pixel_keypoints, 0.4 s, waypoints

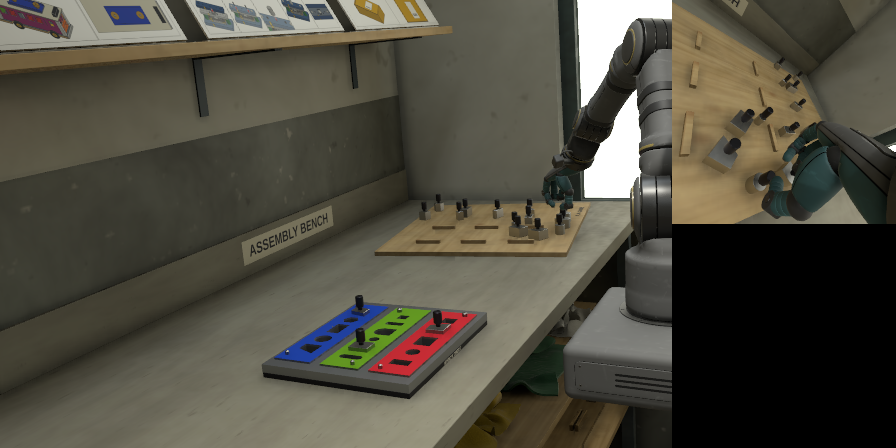R 471 -31 1681, 9 97 23, -33 -19 93, 12, tips 14 22 91, 14 57 92, 6 36 62. Base. Camera 433, -10 -97 -21

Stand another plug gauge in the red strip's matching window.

R720412502727497501716492504t500500500i500500500m500501500 B500500500
